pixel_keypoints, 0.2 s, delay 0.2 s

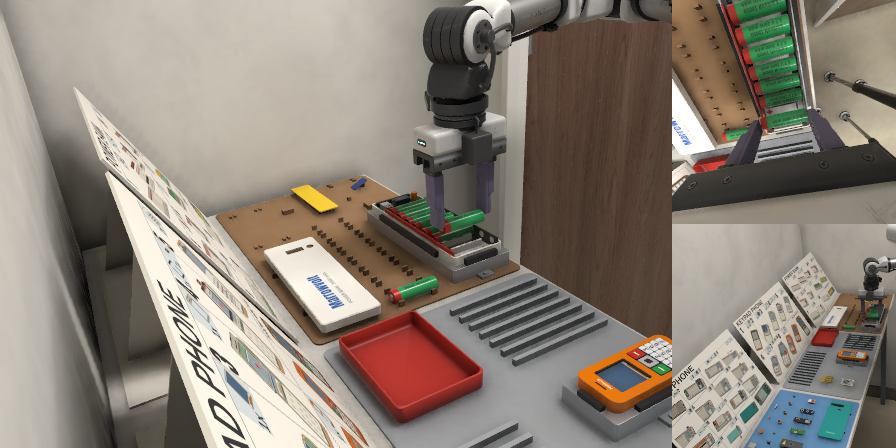R 166 -18 769, 11 90 42, 90 -27 35, 64. Base. Camera 405, -10 -90 -43

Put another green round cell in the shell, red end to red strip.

R619354500600496505646471500 B500500500
